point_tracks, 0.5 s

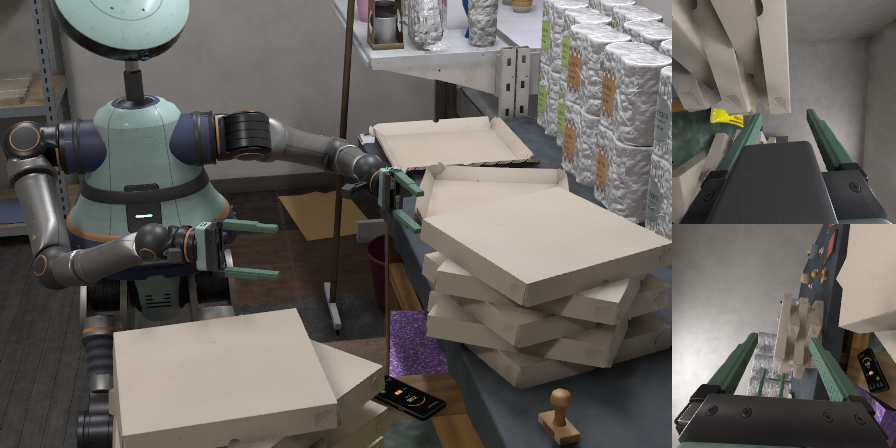R -115 50 1887, 97 8 -25, 1 95 31, 76. L 157 -26 2057, 38 38 -84, 1 -91 -41, 66. Camera 979, -3 -92 -39
0: (207.4, 245.5, 1.917)
1: (269.7, 225.5, 1.872)
2: (271.0, 276.2, 1.902)
10: (389.6, 187.5, 2.158)
11: (416.8, 189.1, 2.039)
12: (414.8, 229.6, 2.075)

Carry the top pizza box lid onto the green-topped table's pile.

0: (219.4, 250.8, 1.915)
1: (280.4, 232.8, 1.863)
2: (282.7, 282.0, 1.899)
10: (392.0, 195.5, 2.152)
11: (419.3, 195.5, 2.033)
12: (419.6, 236.2, 2.068)
